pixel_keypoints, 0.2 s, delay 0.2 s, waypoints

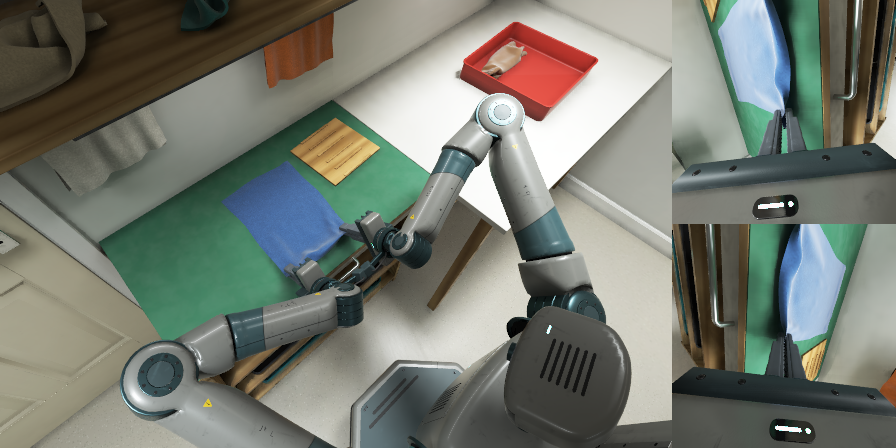R 27 14 1017, -51 -15 84, -43 -80 -41, 3. L -114 121 953, -51 -15 85, 43 81 40, 9. Base. Camera 903, 0 -52 -85

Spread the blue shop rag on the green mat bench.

R534516499511513502505496496 L476588498458578501450559495 B500501500
